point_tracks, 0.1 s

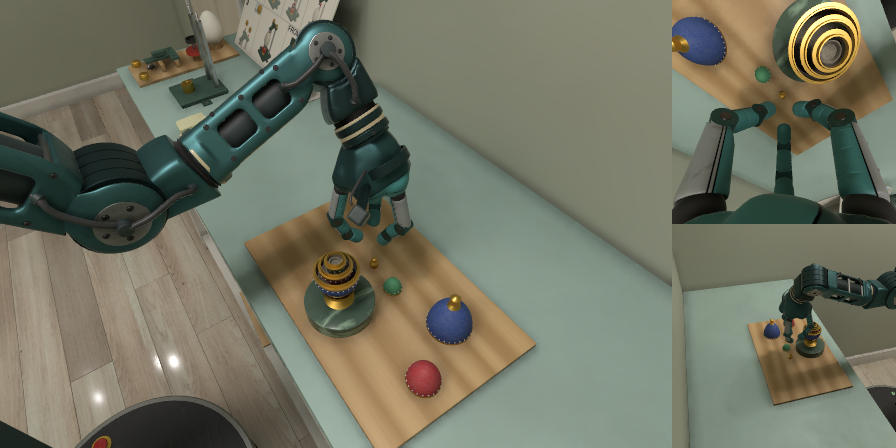R 50 7 600, 6 68 73, -74 -46 48, 24, tips 0 -20 153, 18 10 152, -18 10 152. Camera 557, -6 -67 -74
0: (370.7, 161.6, 0.512)
1: (382.8, 235.3, 0.589)
2: (358.2, 220.6, 0.610)
3: (0.000, -0.020, 0.153)
4: (0.018, 0.010, 0.152)
5: (-0.018, 0.010, 0.152)

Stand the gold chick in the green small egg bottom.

0: (374.2, 179.5, 0.540)
1: (384.8, 248.2, 0.617)
2: (362.2, 232.6, 0.640)
3: (0.000, -0.021, 0.153)
4: (0.018, 0.010, 0.153)
5: (-0.018, 0.010, 0.153)
